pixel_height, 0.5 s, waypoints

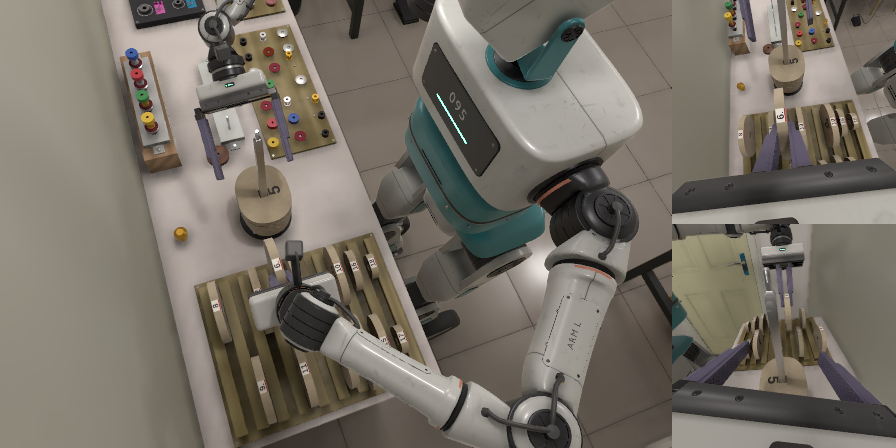R -86 858 489, 29 44 -85, -95 20 -23, 128. L -25 865 261, -17 87 47, 94 1 33, 15. Base. Camera 1057, 8 92 40, 100 -8 0

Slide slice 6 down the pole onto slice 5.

R247164320505528448500 L264256303496524543495
